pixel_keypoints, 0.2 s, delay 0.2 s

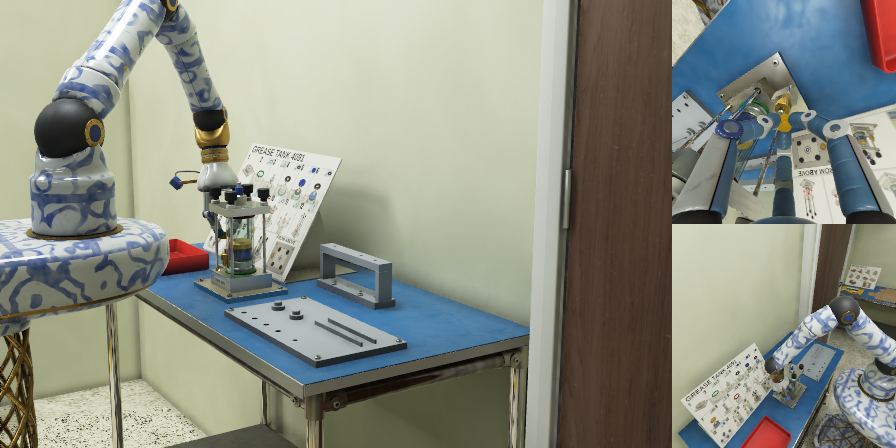R -244 15 1907, 11 99 -1, 47 -5 88, 11, tips 0 -13 146, 12 7 146, -11 7 146. Base. Camera 472, 0 -98 -19

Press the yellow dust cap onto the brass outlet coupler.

R381430499385513502390513497t500507497i491494495m508495496 B500500500
